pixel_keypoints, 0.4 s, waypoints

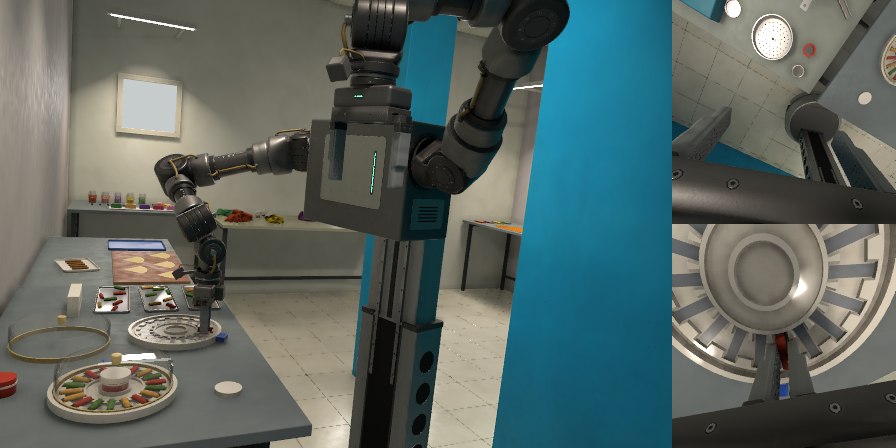R -347 271 1383, -9 99 13, -1 -14 99, 10. L 39 -68 737, -9 99 13, -66 -16 74, 110. Base. Camera 509, 9 -99 -13

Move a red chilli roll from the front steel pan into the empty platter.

R372588501368657498371650503 L535297500 B500500500
